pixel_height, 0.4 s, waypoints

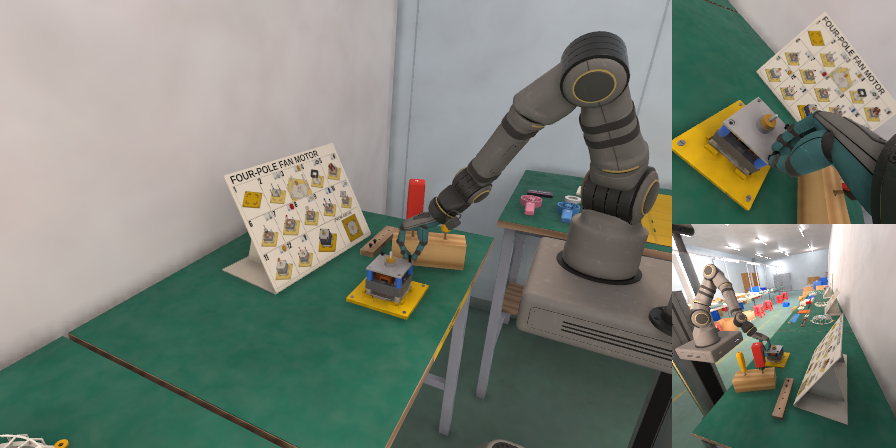R 178 475 921, -4 100 0, -88 -4 48, 5, tips 13 31 104, 20 48 106, 6 48 105. Base. Camera 577, 0 40 92, 100 -1 0

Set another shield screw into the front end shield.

R410253102500500500502t500499500i500501500m500501500 B500500500
